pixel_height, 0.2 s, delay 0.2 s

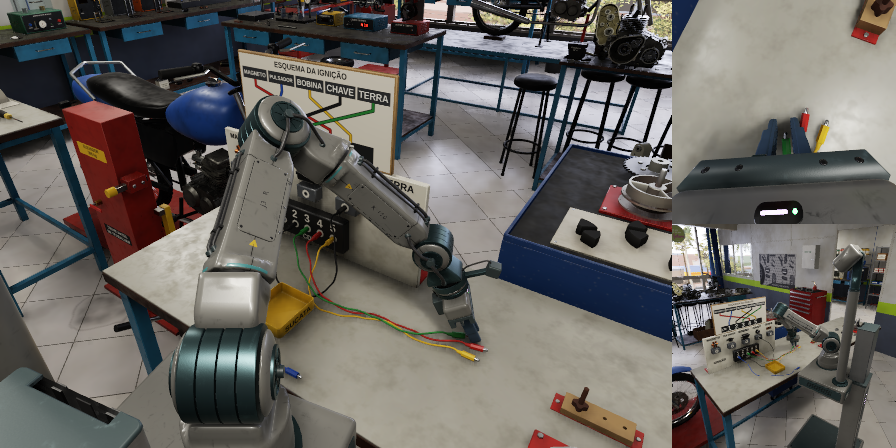R 271 695 678, 44 89 -7, -14 -1 -99, 18. Base. Camera 714, -1 54 84, 100 1 0

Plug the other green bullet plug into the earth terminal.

R460330019500500500500
